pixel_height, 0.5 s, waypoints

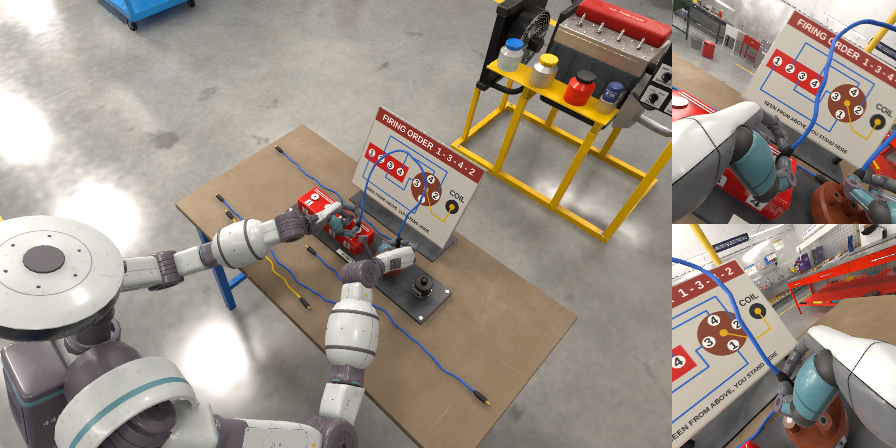R 200 1263 909, 9 54 84, 99 0 -10, 1, tips 25 42 133, 27 72 136, 8 56 79. L 74 1278 984, 84 50 -19, -22 0 -98, 1, tips 27 -42 133, 33 -71 135, 9 -56 79. Base. Camera 1369, 0 79 62, 100 0 0

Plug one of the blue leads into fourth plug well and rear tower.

R397243102500500500499t500516492i503485491m500500500 L358227089500500500499t502484493i497514490m500500500 B500500500
